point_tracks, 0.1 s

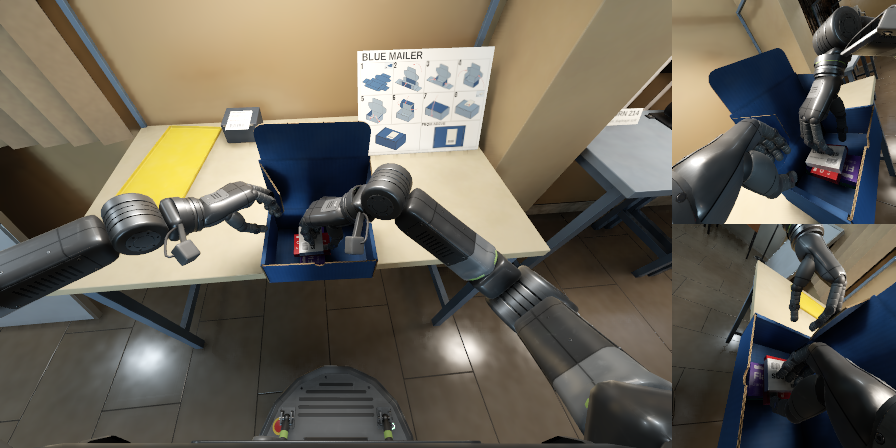R -32 39 577, -6 58 81, -93 -32 16, 30, tips 15 25 125, 21 69 126, 4 70 126, -12 70 121, -27 72 109. L -143 -9 538, 42 36 83, -57 82 -6, 25, tips 15 -27 125, 22 -68 126, 4 -65 125, -12 -67 122, -28 -69 109. Base. Head 0 49. Camera 1336, 0 -60 -80
0: (321.6, 206.7, 0.480)
1: (331.0, 244.1, 0.573)
2: (310.6, 236.8, 0.581)
3: (0.015, 0.025, 0.125)
4: (0.021, 0.069, 0.126)
5: (0.004, 0.070, 0.126)
6: (-0.012, 0.070, 0.121)
7: (-0.027, 0.072, 0.109)
10: (222.1, 192.8, 0.438)
11: (260.9, 227.5, 0.536)
12: (273.3, 210.2, 0.539)
13: (0.015, -0.027, 0.125)
14: (0.022, -0.068, 0.126)
15: (0.004, -0.065, 0.125)
16: (-0.012, -0.067, 0.122)
17: (-0.028, -0.069, 0.109)
base: (0.000, 0.000, 0.000)
head: (0.001, 0.851)

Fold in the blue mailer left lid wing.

0: (321.5, 208.3, 0.484)
1: (331.8, 245.6, 0.576)
2: (310.8, 238.1, 0.585)
4: (0.021, 0.073, 0.126)
5: (0.003, 0.069, 0.126)
6: (-0.012, 0.071, 0.121)
10: (239.7, 195.0, 0.436)
11: (271.6, 226.8, 0.541)
12: (282.7, 208.5, 0.546)
13: (0.015, -0.028, 0.125)
14: (0.022, -0.067, 0.126)
15: (0.004, -0.067, 0.125)
16: (-0.012, -0.066, 0.122)
